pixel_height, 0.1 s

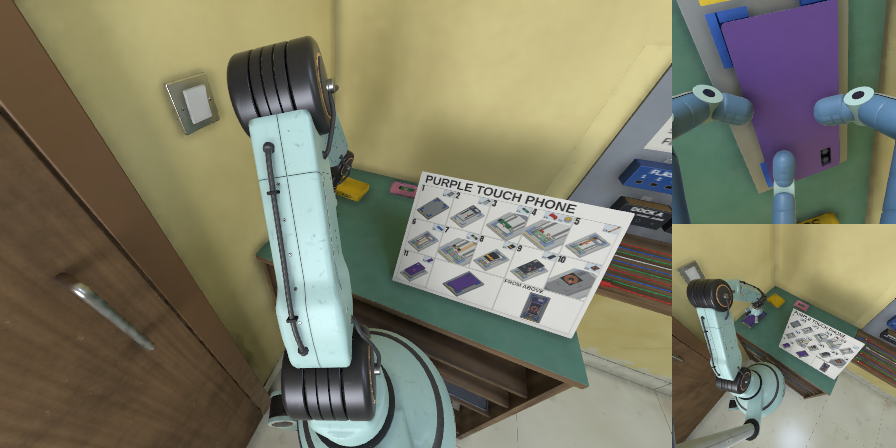R -71 559 611, -27 96 10, -39 -21 90, 47, tips 0 -32 132, 27 16 132, -27 16 133. Base. Head -97 43. Camera 599, 0 68 73, 100 0 0

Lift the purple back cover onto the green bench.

R310219043502482494501t500500500i501500500m500500500 B500500500
